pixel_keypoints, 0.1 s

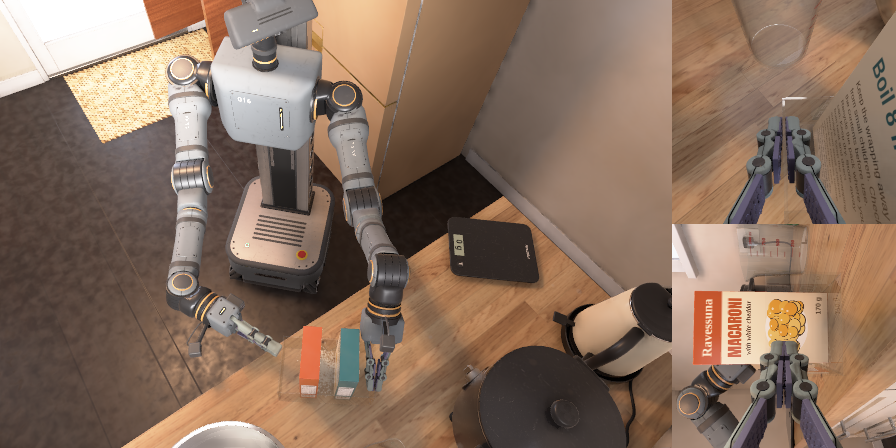R -130 253 918, 86 48 -16, -12 49 86, 0. L 76 310 887, -9 97 23, -100 -9 -5, 2. Camera 988, 6 -52 -85

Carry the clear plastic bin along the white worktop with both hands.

R390631486440672486440677486 L548639486536723487545723487
